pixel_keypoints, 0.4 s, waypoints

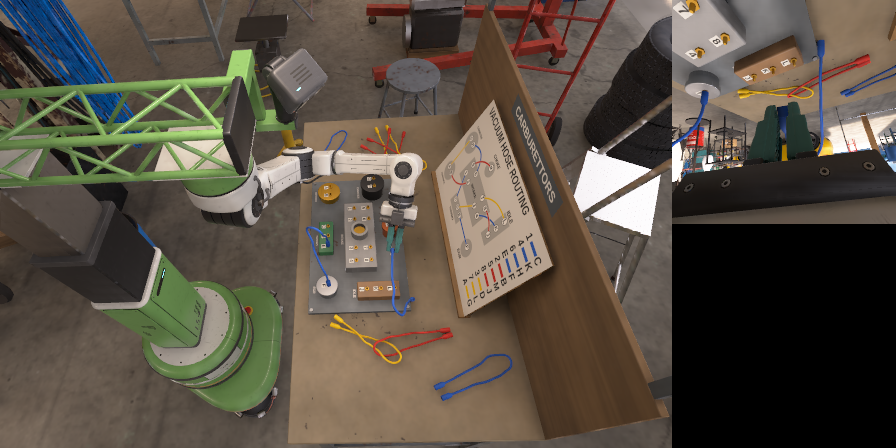R 161 64 1084, -10 94 33, 97 17 -19, 12. Base. Camera 1125, -7 -55 -84

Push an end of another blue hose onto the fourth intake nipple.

R533476552524532549531534551 B500500500
